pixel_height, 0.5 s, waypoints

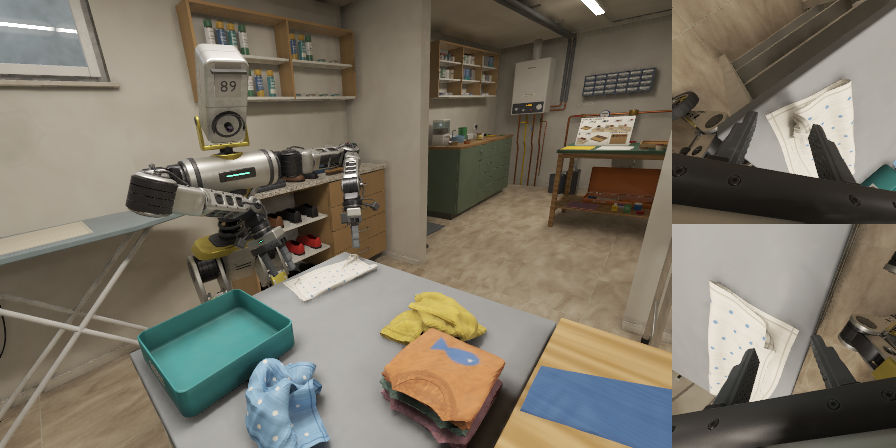R -193 412 845, 39 91 -14, -86 41 31, 59. L 39 411 997, 1 91 -41, 2 -41 -91, 59. Base. Camera 460, -2 31 95, 100 7 0

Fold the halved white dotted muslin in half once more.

R276250106508518517500 L354227106518482502500 B500500500
